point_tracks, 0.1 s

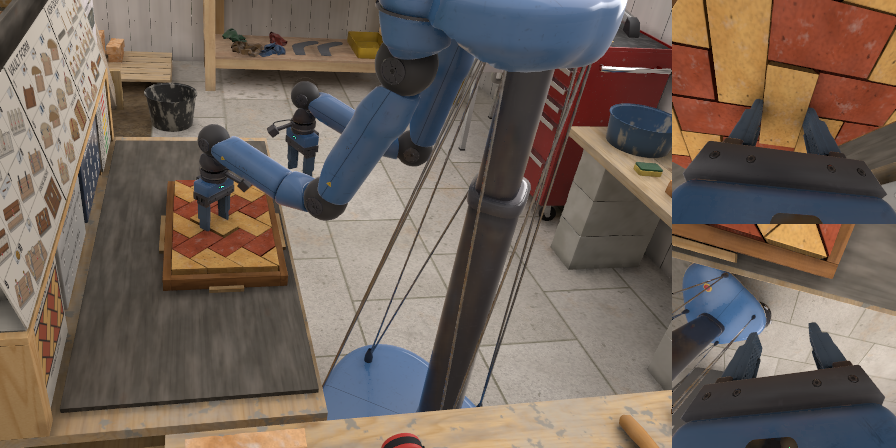R -102 -153 1811, -9 84 54, -57 -49 66, 66. L -309 -11 1622, -10 83 54, -56 40 -72, 56. Base. Camera 971, 10 -83 -54
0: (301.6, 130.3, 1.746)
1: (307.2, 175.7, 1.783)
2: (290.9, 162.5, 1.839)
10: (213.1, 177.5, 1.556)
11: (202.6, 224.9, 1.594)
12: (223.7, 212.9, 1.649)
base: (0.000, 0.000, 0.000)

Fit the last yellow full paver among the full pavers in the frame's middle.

0: (301.8, 130.3, 1.746)
1: (307.4, 175.7, 1.783)
2: (291.0, 162.5, 1.839)
10: (213.4, 177.1, 1.555)
11: (200.7, 225.7, 1.587)
12: (225.9, 211.4, 1.653)
base: (0.000, 0.000, -0.001)
